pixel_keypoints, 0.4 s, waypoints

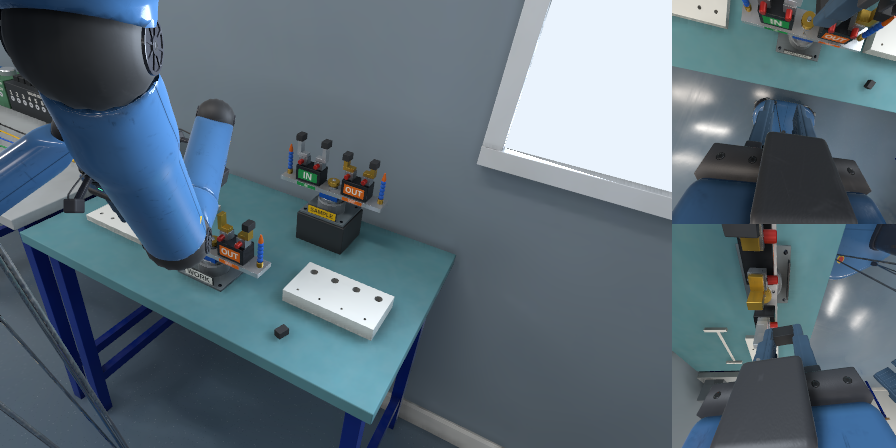R -311 -44 1040, -32 75 58, -27 52 -81, 27. L -406 -14 911, 5 62 78, 89 32 -32, 30. Base. Camera 779, 10 -83 -55

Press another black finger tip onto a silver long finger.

R369381523366443513361449535 L271425499 B500500500
